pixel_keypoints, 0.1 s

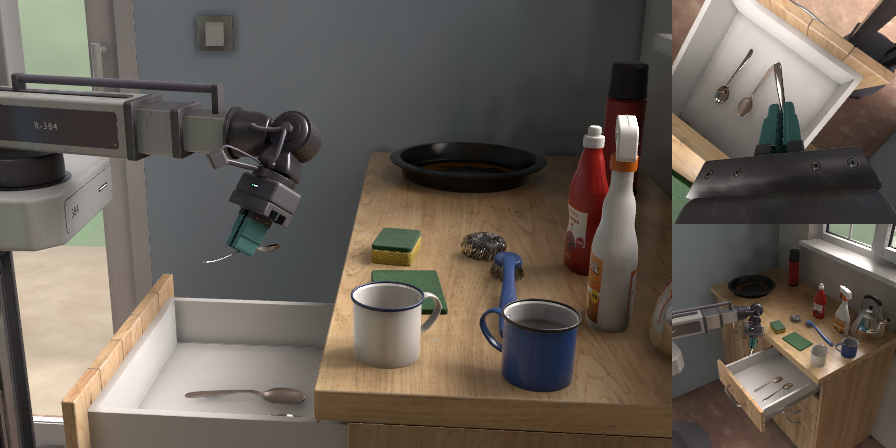R -142 30 1288, -44 89 -11, -64 -22 74, 4. Base. Camera 1382, 0 -95 -31

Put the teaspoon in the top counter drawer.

R434433483403542499399536498
